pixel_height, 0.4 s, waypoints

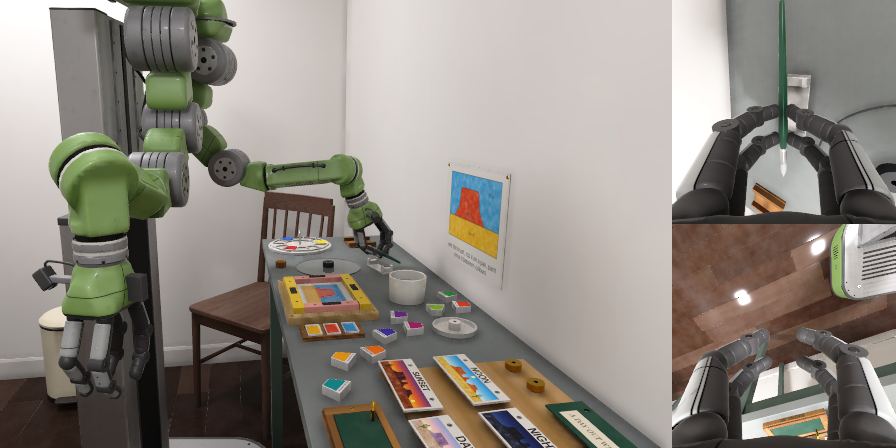R -275 317 583, 0 100 0, 16 0 99, 30, tips 18 -23 147, 18 22 146, -18 23 147, -18 -23 147. L 124 360 1380, 40 91 14, -85 42 -32, 3, tips 19 8 146, 18 -11 145, -18 -10 146, -18 9 146. Base. Camera 413, 0 20 98, 100 -1 0

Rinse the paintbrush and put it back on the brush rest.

R110375096500500500499i500500500m500500499r500500499 L378252047500500500497t500474484i500538473m501535478r500465478
